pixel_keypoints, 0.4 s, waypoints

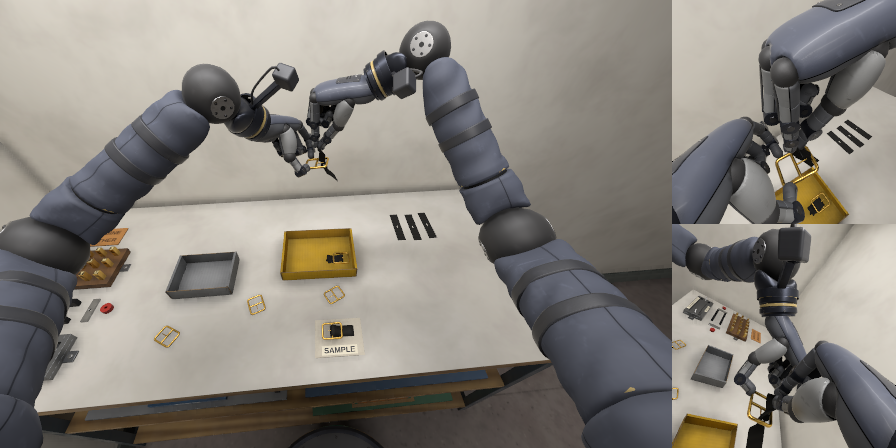R -33 -157 498, -33 65 69, -93 -36 -11, 0, tips 13 41 125, 17 52 126, 7 44 65, -10 42 58, -22 41 53. L -53 -119 536, 44 68 58, -16 70 -70, 21, tips 18 -22 107, 17 -70 108, 6 -45 63, -10 -43 56, -22 -42 51. Base. Head 0 46. Camera 621, 0 -69 -72

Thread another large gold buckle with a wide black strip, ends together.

R501281469487379490477371496t502509497i501493498m500500501r500500501l501500499 L440331499472418509475407490t500492498i502510496m500500501r500500500l501501501 B500500500
